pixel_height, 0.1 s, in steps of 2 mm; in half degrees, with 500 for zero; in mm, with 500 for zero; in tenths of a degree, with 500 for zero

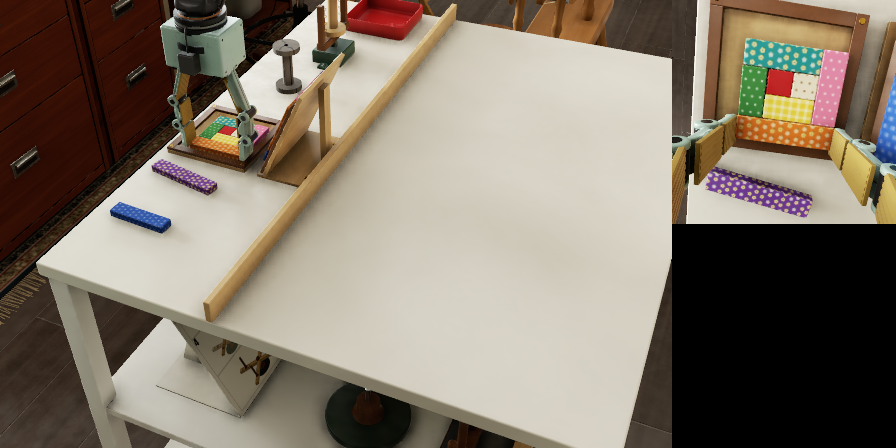R -244 879 1337, 0 100 -1, 91 0 -42, 110. Base. Camera 1716, -1 63 78, 100 2 0

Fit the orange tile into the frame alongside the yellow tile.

R216141417500500500515 B500500500
